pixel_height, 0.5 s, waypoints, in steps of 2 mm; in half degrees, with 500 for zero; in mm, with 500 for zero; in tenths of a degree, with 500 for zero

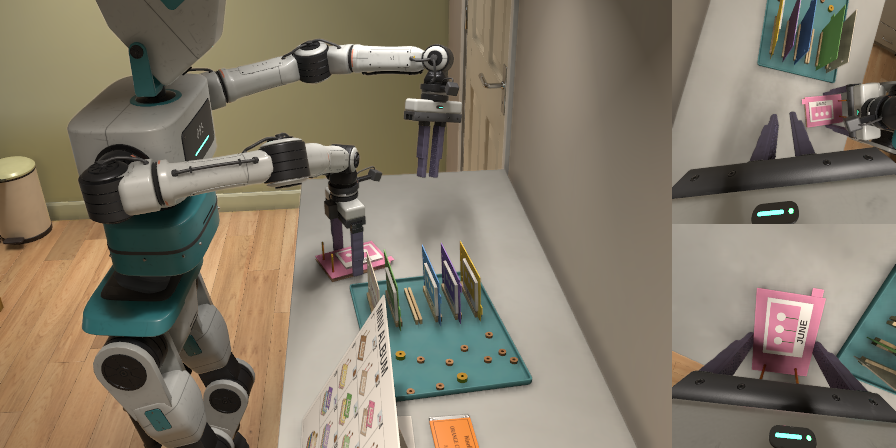R -25 923 1489, 0 100 1, 37 1 -93, 109. L 172 742 1560, -12 94 -31, -88 -25 -41, 22. Base. Camera 1761, -3 49 87, 100 6 0

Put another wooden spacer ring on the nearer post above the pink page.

R347254423500500500514 L427171509500500500500 B500500500
